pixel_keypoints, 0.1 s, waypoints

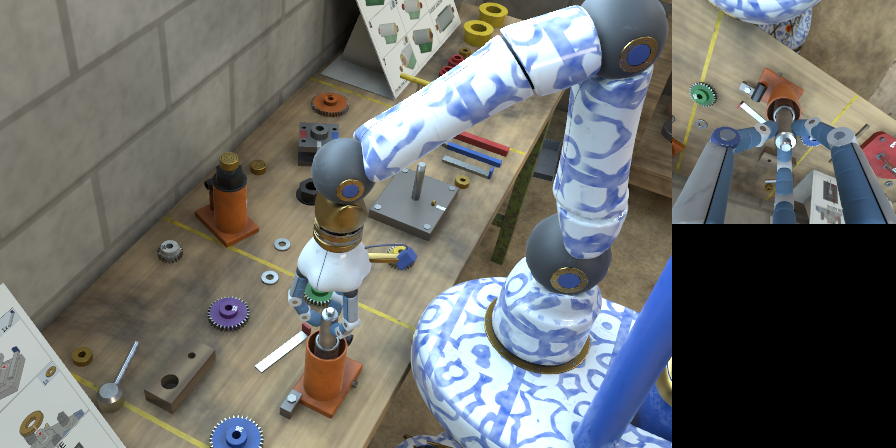R -10 126 1020, -8 74 67, -46 57 -68, 17, tips 0 -15 145, 15 9 146, -13 8 145. Base. Camera 962, 7 -72 -69

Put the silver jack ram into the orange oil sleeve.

R497574525495651522485675526t500524486i468479475m530483477 B501501500
